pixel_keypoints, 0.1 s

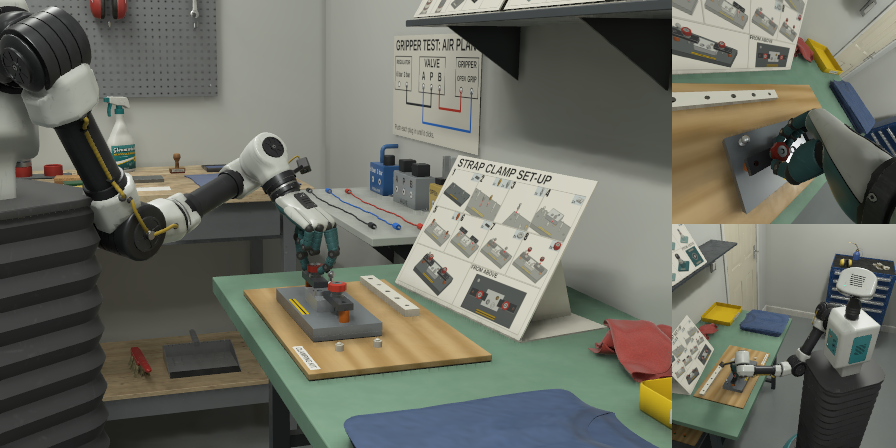R -38 76 1633, 0 98 20, 84 11 -53, 24, tips 15 26 124, 24 65 125, 6 65 125, -10 42 56, -22 42 51. Base. Camera 481, 0 -98 -19

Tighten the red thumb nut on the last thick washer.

R479463501472556501486561499t501499500i500501500m500501500r500499500l500500500 B500500500
